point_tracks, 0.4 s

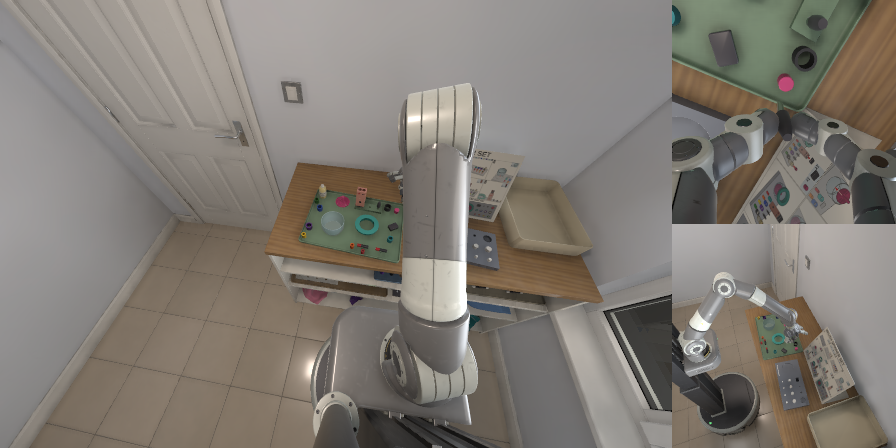R 284 -122 933, -3 42 91, -19 -89 41, 8, tips 0 -16 176, 30 108 170, 0 15 177, -30 101 174. Base. Camera 1724, 0 -56 -83
0: (413.0, 176.1, 0.825)
1: (404.2, 196.5, 0.928)
2: (402.0, 191.0, 0.939)
3: (0.000, -0.016, 0.176)
4: (0.030, 0.108, 0.170)
5: (0.000, 0.015, 0.177)
6: (-0.030, 0.101, 0.174)
base: (0.000, 0.000, 0.000)

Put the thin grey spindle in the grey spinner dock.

0: (441.0, 184.8, 0.808)
1: (428.8, 203.7, 0.912)
2: (427.0, 199.5, 0.921)
3: (0.000, -0.006, 0.172)
5: (0.000, 0.001, 0.172)
6: (-0.030, 0.097, 0.175)
